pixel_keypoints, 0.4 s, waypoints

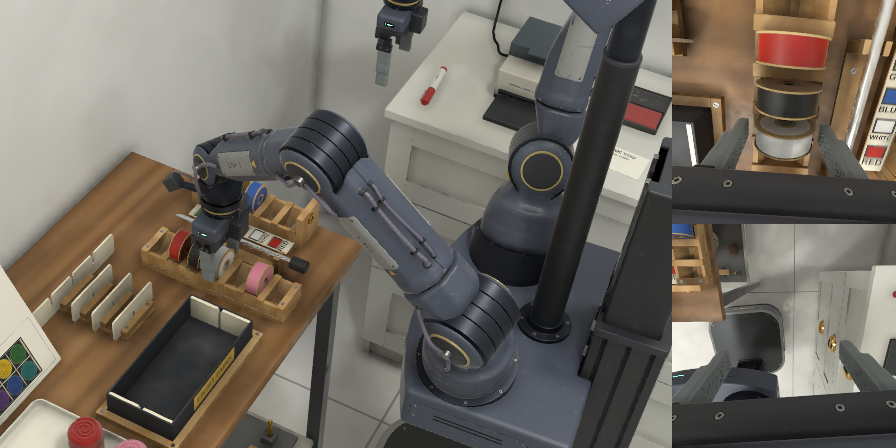R 102 -287 1970, -7 73 68, 38 -61 70, 110. L -196 61 1902, -7 73 68, 45 -59 68, 70. Base. Camera 1407, 7 -73 -68

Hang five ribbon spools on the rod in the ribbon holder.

R564168500 L385471499396530496374569502
